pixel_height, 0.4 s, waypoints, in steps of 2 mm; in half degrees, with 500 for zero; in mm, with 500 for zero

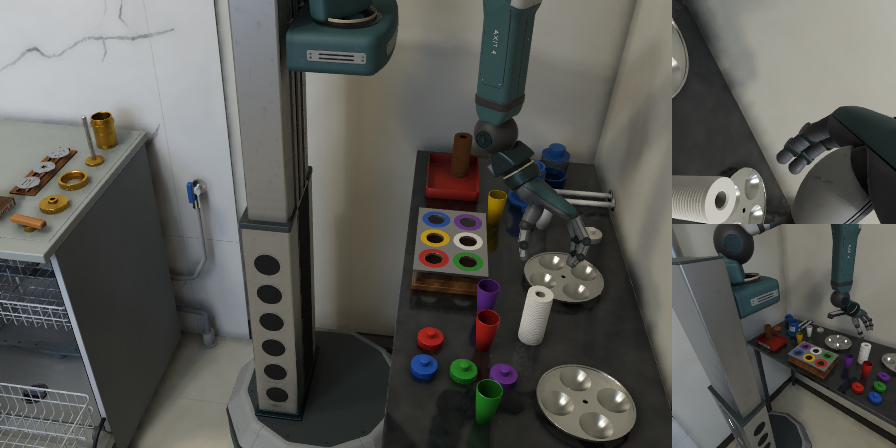R 375 723 906, -9 86 -50, 98 -3 -21, 64, tips 15 7 125, 21 86 126, 4 86 125. Camera 1766, 0 58 81, 100 0 0

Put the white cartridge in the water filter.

R544274507496499503500t500500500i500500500m500501500
